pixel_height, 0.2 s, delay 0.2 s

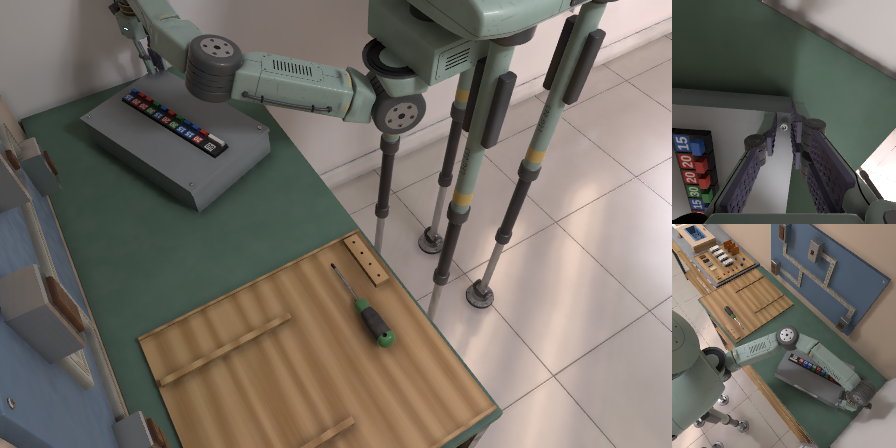R -451 828 1109, 0 100 0, 55 0 84, 15. Base. Camera 923, -1 80 60, 100 1 0

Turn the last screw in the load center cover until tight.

R153065095500393500500
